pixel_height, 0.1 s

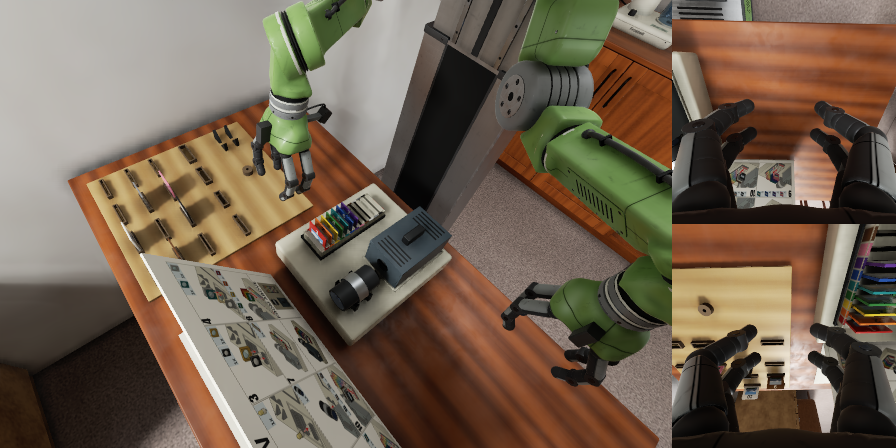R -68 491 420, -13 98 -12, 63 -1 -77, 58, tips 19 -37 147, 18 37 147, -18 37 147, -18 -37 146. L 339 472 123, 0 100 0, 62 0 -78, 67, tips 18 41 146, 18 -41 146, -18 -41 146, -18 41 146. Base. Camera 623, 7 83 55, 100 -8 0

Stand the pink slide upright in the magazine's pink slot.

R252173126503501498501t500500500i500500500m500500500r500500500 L540338151500500500501t500500500i500499500m500499500r500500500 B500500500
